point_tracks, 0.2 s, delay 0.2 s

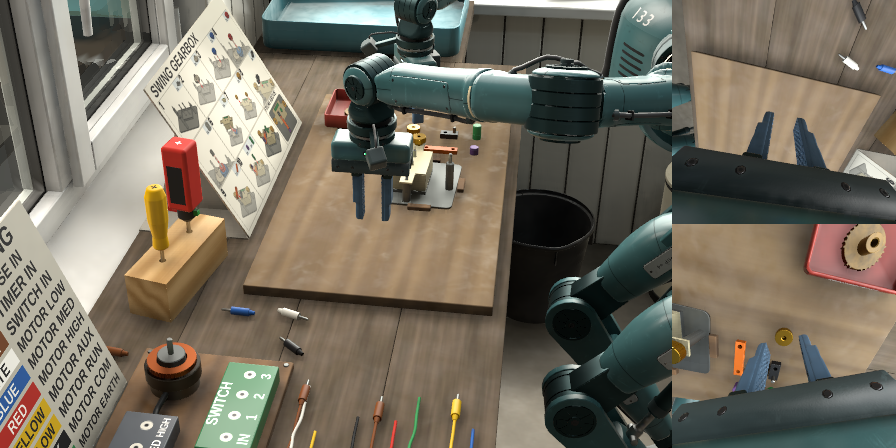R 146 -212 2021, 2 85 53, -25 -51 82, 38. L 55 -20 1581, 3 85 53, -98 -7 18, 27. Base. Camera 973, -2 -84 -54
0: (413.9, 50.7, 1.957)
1: (417.8, 116.9, 1.997)
2: (408.1, 103.8, 2.045)
10: (371.1, 136.6, 1.517)
11: (356.6, 208.0, 1.585)
12: (388.0, 210.3, 1.577)
base: (0.000, 0.000, 0.000)

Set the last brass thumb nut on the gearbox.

0: (414.0, 57.0, 1.963)
1: (417.8, 122.9, 2.003)
2: (408.2, 109.6, 2.051)
10: (371.2, 137.1, 1.518)
11: (356.8, 208.6, 1.586)
12: (388.2, 210.8, 1.577)
